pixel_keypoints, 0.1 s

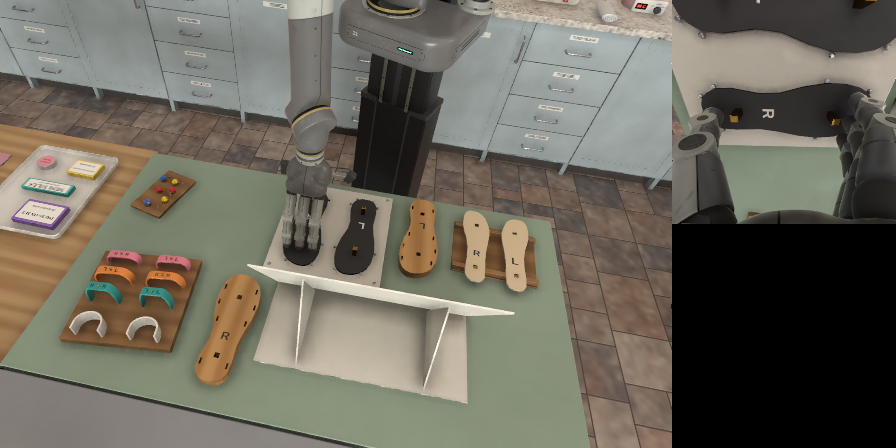R -66 -24 1084, -6 67 74, -19 71 -67, 152, tips 0 -91 176, 30 88 178, 0 89 178, -30 88 178. Base. Camera 847, 6 -66 -75

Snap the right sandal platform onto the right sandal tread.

R473422489t500500500i500499500m500500500r500499500 B500500500
